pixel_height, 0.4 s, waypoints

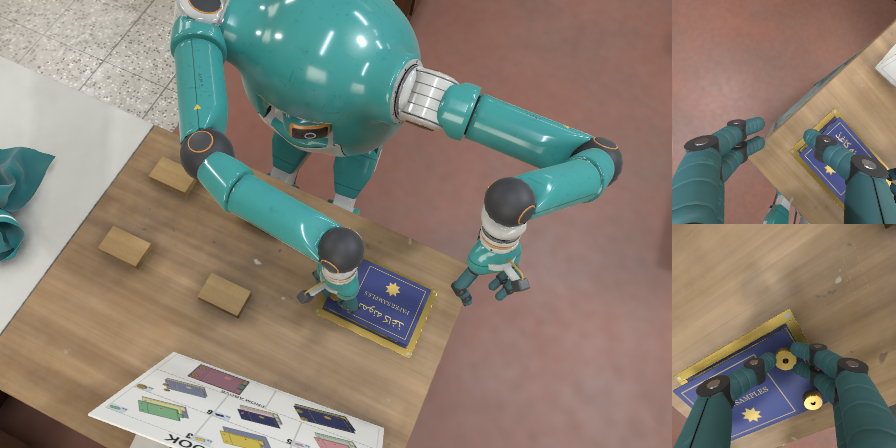R 54 1079 342, 2 100 1, -61 1 79, 15, tips 0 -17 145, 12 15 146, -12 16 146. L 306 972 313, 7 95 -30, -94 -4 -33, 41, tips 0 30 145, 12 -29 147, -12 -28 146. Base. Camera 1127, 4 91 41, 100 -5 0

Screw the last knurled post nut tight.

R336293048502603500485t500511496i500493497m500490496 L482292156t500500500i500500500m500500500 B500500500
